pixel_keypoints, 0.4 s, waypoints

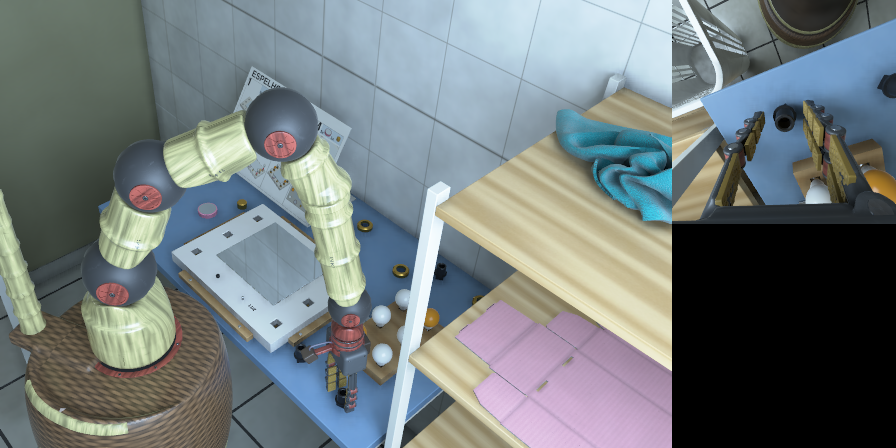R 15 359 1510, -4 75 66, -42 -61 67, 52. Base. Camera 1307, 5 -75 -66

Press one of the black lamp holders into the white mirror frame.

R509696499509759507502740491 B500500500
